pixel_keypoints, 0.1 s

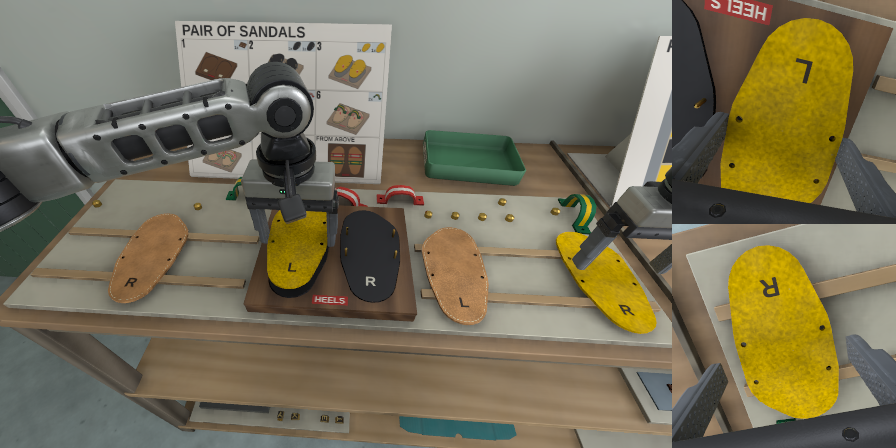R 416 55 451, 0 70 72, -100 -4 4, 102. L -58 17 472, 0 69 72, -100 -5 5, 91. Base. Head 3 46. Camera 424, 0 -70 -72

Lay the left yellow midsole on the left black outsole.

R846465506 L452419502426513502495518502 B500500500 E499500
